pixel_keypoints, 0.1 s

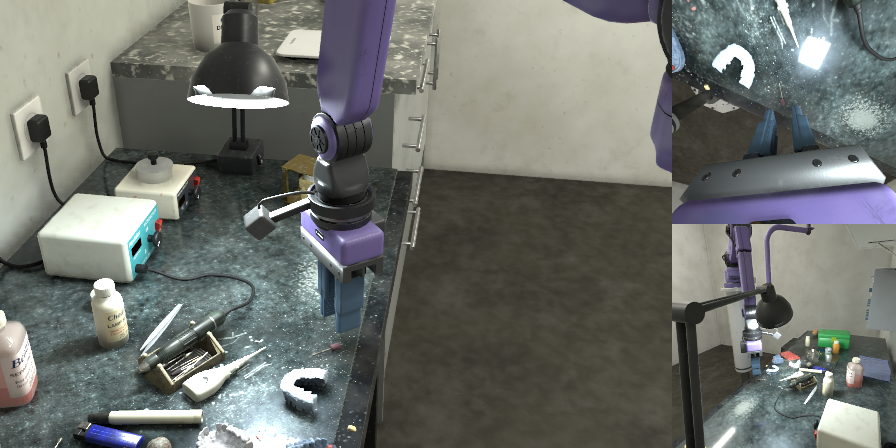R 5 98 873, 0 86 51, -49 -44 75, 23. Camera 583, 0 -86 -51

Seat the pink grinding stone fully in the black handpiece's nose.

R504489502515642503495613502
